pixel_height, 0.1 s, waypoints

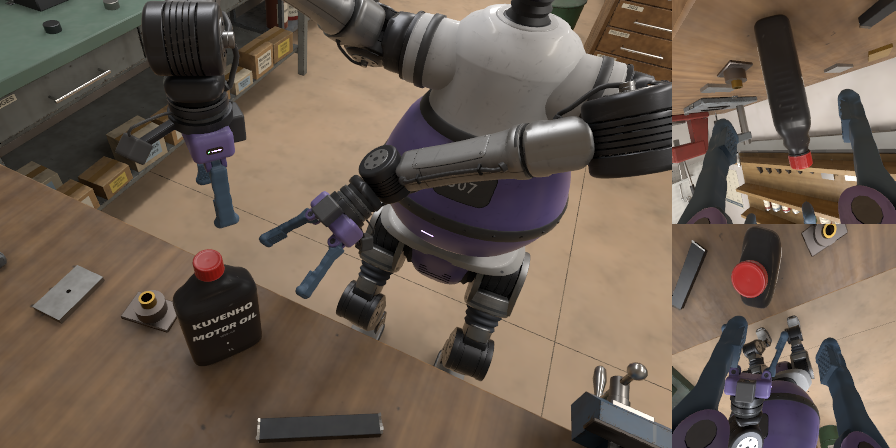R -132 424 436, 0 100 0, -44 0 90, 71. L -43 570 438, -72 51 -47, 55 1 -83, 100. Camera 713, 4 73 68, 100 -6 0

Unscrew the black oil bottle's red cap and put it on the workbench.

R212198287499518501500 L280268135497500503500
